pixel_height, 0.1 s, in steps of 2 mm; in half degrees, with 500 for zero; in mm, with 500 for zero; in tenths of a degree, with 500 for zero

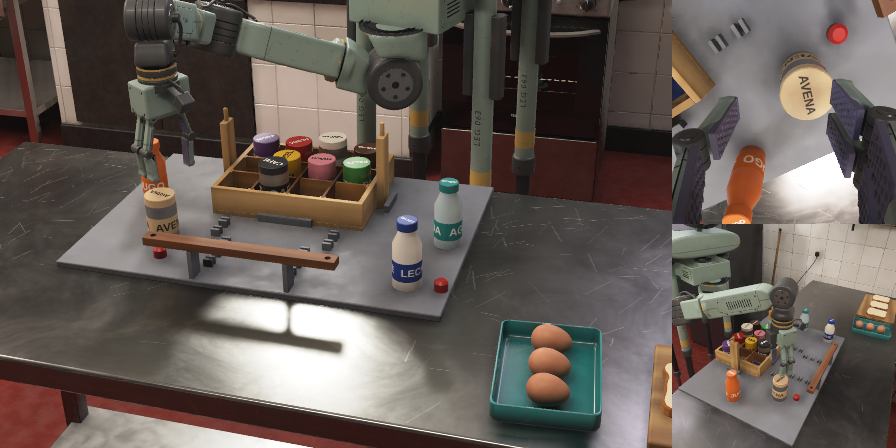R -300 709 1573, 1 100 0, -75 1 -66, 66. Base. Camera 1738, -1 47 88, 100 3 0

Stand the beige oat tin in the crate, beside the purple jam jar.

R157172507499498501500 B500500500
